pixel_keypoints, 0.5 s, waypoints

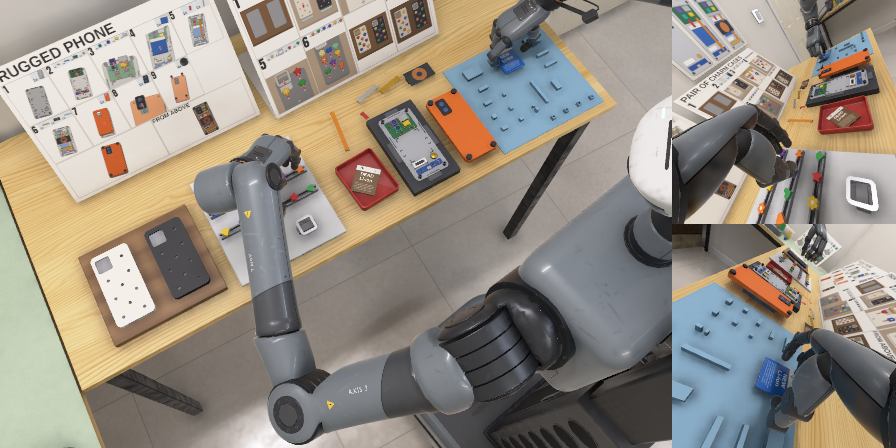R 374 -367 1349, 3 38 92, -93 34 -11, 36, tips 17 11 113, 27 82 115, 6 44 75, -13 40 67. L -94 -97 1170, 15 24 96, -37 91 -17, 21, tips 17 -28 123, 25 -66 125, 6 -65 125, -14 -66 121. Base. Camera 1147, -3 -38 -93

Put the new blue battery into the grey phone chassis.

R682197510682246509657259509t500500499i500501500m500500499r500500499 L433388500444438500454405500t500500500i500500500m500500500r500500500 B500500500
